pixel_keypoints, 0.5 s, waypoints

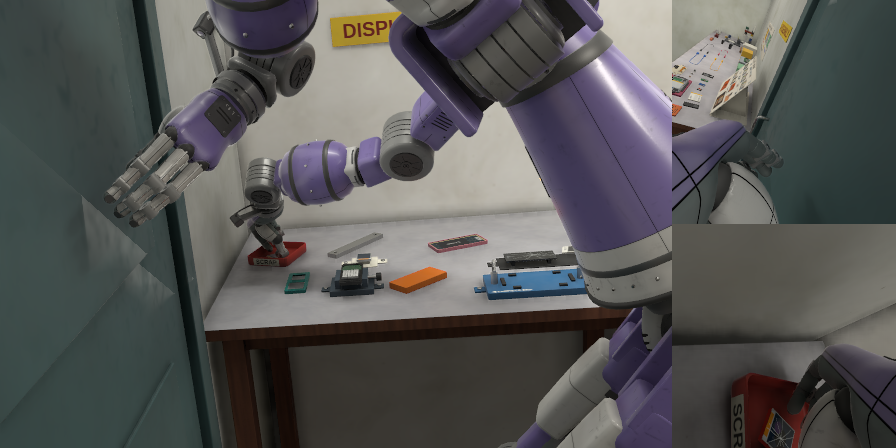R -122 64 1702, 39 81 43, -49 -21 84, 19, tips 17 23 106, 17 71 107, 6 44 73, -10 40 64. L -220 -46 867, -78 61 15, -9 -34 94, 96, tips 15 12 123, 21 -106 124, 4 -106 125, -13 -107 122. Base. Camera 545, -9 -95 -29

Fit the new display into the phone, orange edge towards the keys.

R416464497445538498436531497t500500500i500499500m500500501r500500501 B500500500
